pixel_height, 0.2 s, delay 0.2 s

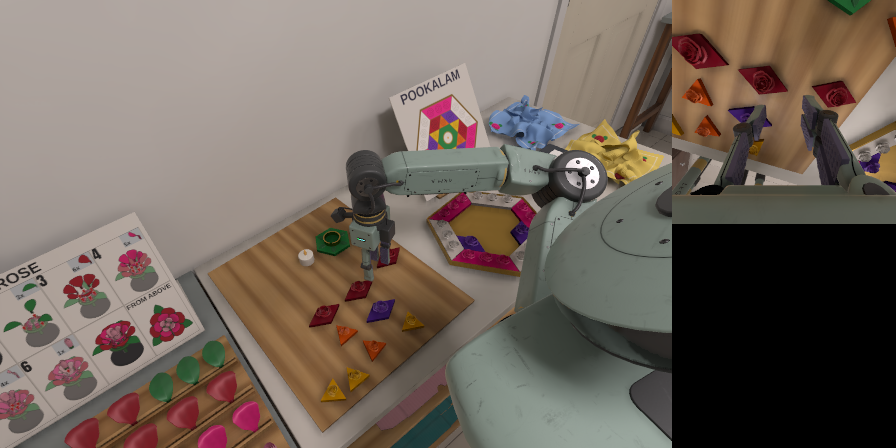R 5 679 579, 1 100 0, 48 -1 88, 45. Base. Camera 761, -8 68 72, 99 12 0

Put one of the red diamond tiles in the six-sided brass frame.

R356271076499507501500 B500500500
